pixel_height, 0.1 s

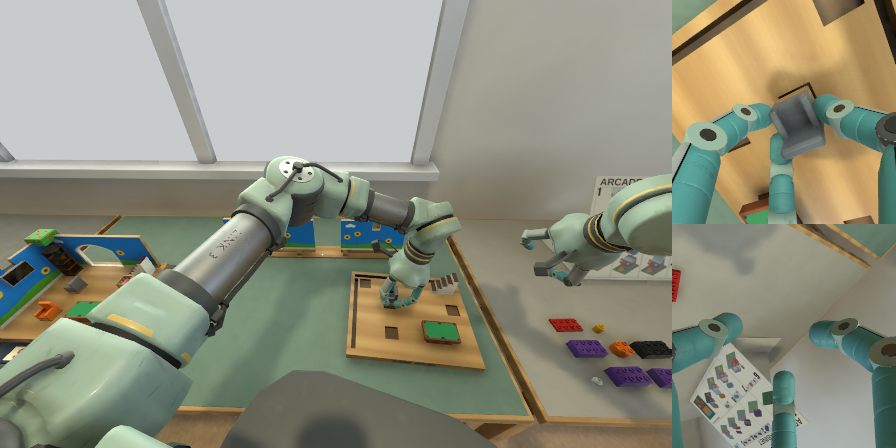R 435 361 355, 22 80 55, -3 -56 83, 49, tips 0 -41 146, 25 15 147, -24 14 147. L 140 528 359, -21 98 -4, 8 6 99, 27, tips 0 32 147, 14 -10 150, -13 -10 150. Base. Camera 590, 0 63 78, 100 0 0

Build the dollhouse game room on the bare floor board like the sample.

R546250229500500500499t500500500i500500500m500500500 L392297060500500500485t500491497i498505498m502506498 B500500500
